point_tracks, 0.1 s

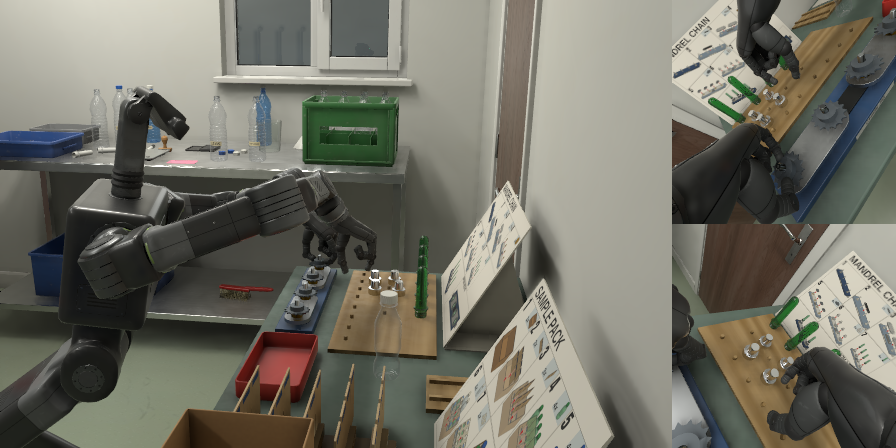R 50 101 1629, 0 96 27, 95 -8 30, 26, tips 15 18 124, 15 74 125, 6 44 75, -10 40 66, -21 39 59. L -39 102 1776, -1 96 27, -87 -14 47, 14, tips 17 -26 107, 18 -65 108, 7 -45 63, -10 -43 56, -22 -41 51. Base. Camera 1475, 1 -96 -27
0: (356.9, 216.5, 1.596)
1: (347.0, 266.8, 1.622)
2: (365.3, 264.9, 1.636)
3: (0.015, 0.018, 0.124)
4: (0.015, 0.074, 0.125)
5: (0.006, 0.044, 0.075)
6: (-0.010, 0.040, 0.066)
7: (-0.021, 0.039, 0.059)
10: (319.9, 217.5, 1.744)
11: (314.0, 261.6, 1.784)
12: (325.3, 263.9, 1.768)
13: (0.017, -0.026, 0.107)
14: (0.018, -0.065, 0.108)
15: (0.007, -0.045, 0.063)
16: (-0.010, -0.043, 0.056)
17: (-0.022, -0.041, 0.051)
base: (0.000, 0.000, 0.000)

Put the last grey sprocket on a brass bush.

0: (366.2, 216.2, 1.608)
1: (356.9, 265.9, 1.636)
2: (373.6, 264.5, 1.646)
3: (0.015, 0.019, 0.124)
4: (0.015, 0.073, 0.125)
5: (0.006, 0.044, 0.074)
6: (-0.010, 0.040, 0.065)
7: (-0.021, 0.039, 0.060)
10: (319.8, 217.6, 1.744)
11: (316.2, 262.1, 1.781)
12: (322.9, 263.5, 1.771)
13: (0.018, -0.033, 0.104)
14: (0.019, -0.056, 0.104)
17: (-0.021, -0.041, 0.052)
